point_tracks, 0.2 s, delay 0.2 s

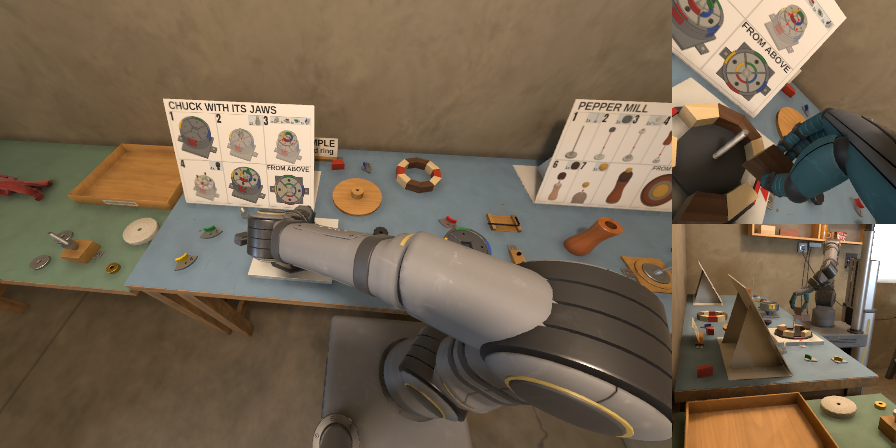R -74 21 552, 3 51 86, 25 -84 49, 19, tips 13 23 104, 18 55 105, 4 55 105. Base. Camera 1430, 0 -59 -81
0: (294.6, 201.9, 0.449)
1: (301.1, 238.9, 0.542)
2: (306.3, 224.7, 0.562)
3: (0.013, 0.023, 0.104)
4: (0.018, 0.055, 0.105)
5: (0.004, 0.055, 0.105)
base: (0.000, 0.000, 0.000)

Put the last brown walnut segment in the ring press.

0: (262.6, 231.1, 0.460)
1: (275.4, 258.7, 0.559)
2: (280.4, 249.9, 0.570)
3: (0.016, 0.049, 0.094)
4: (0.017, 0.038, 0.099)
5: (0.004, 0.046, 0.101)
base: (0.000, 0.000, 0.001)
